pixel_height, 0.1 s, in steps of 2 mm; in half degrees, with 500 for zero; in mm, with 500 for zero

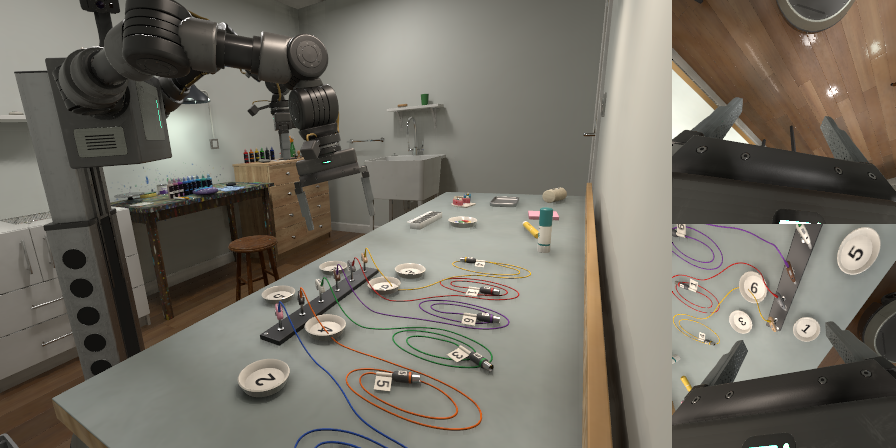R -1 152 682, 18 98 -5, -98 18 0, 110. L -159 46 1136, 0 100 0, -20 0 98, 110. Camera 1097, -2 24 97, 100 6 0

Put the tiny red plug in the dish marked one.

R341209480481483507500 L284153526
